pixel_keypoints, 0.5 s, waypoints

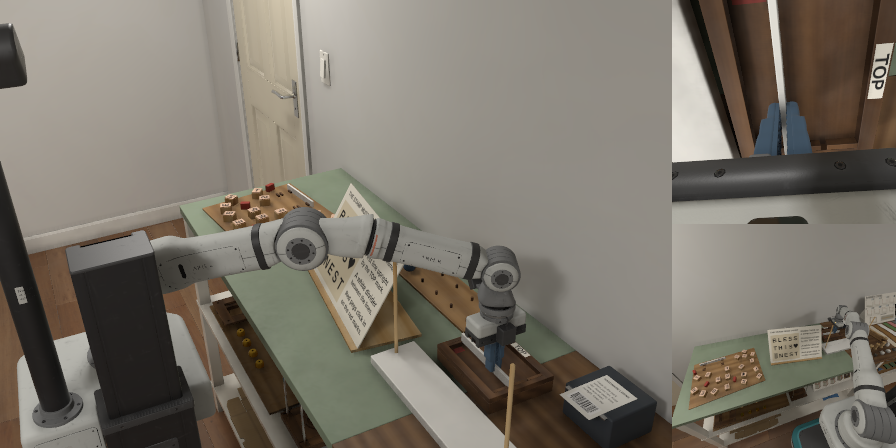R 319 283 1420, 5 89 46, 92 -23 33, 5. Base. Camera 978, -5 -89 -46

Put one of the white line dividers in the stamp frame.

R658637502651712503658707501
